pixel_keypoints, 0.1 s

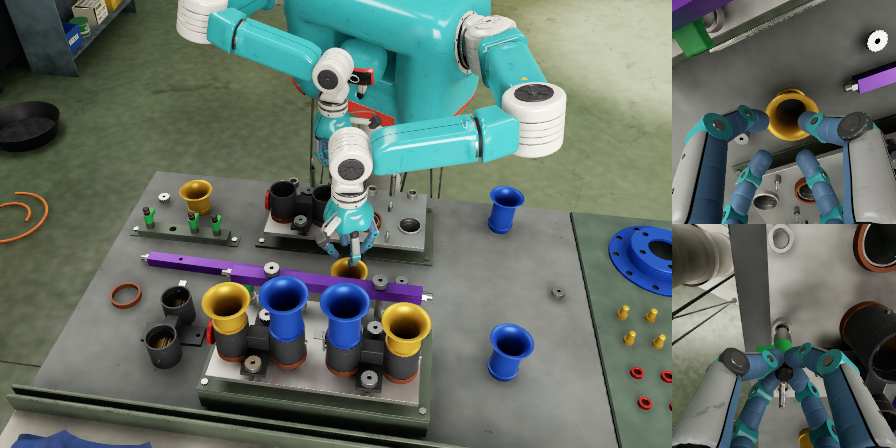R -8 -139 1279, -1 73 69, -81 40 -44, 6, tips 0 -9 122, 9 0 122, 0 11 123, -11 0 123. L 22 47 1065, 0 72 70, -97 17 -18, 34, tips 0 24 123, 25 0 123, 0 -24 123, -24 0 123. Base. Camera 916, 0 -72 -69

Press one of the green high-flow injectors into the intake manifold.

R498334503499403501493407503t499530473i459501453m499457447r543501448 L512464500496541500526533500t500500500i500500500m500500499r500500500 B500500500
